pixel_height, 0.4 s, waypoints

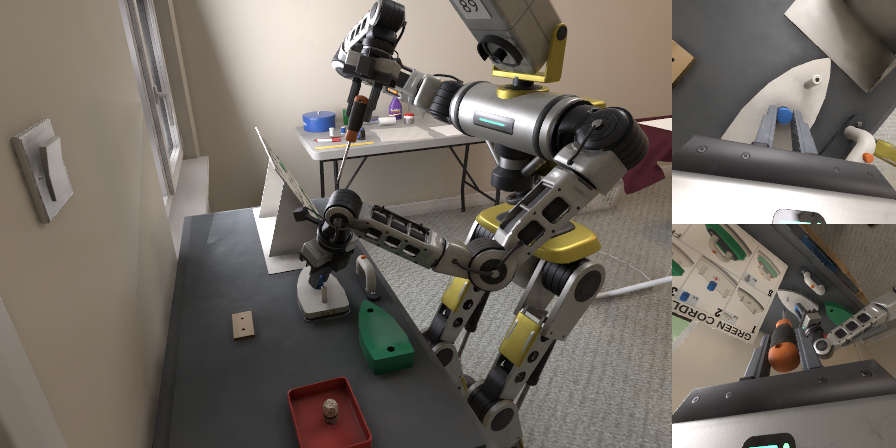R 40 202 977, -32 92 -24, 86 18 -47, 33. L -60 518 816, -28 91 31, 74 0 68, 20. Base. Camera 574, -2 43 90, 100 4 0

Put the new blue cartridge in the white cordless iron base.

R357113371500500500468 L318280047500500500481 B500500500
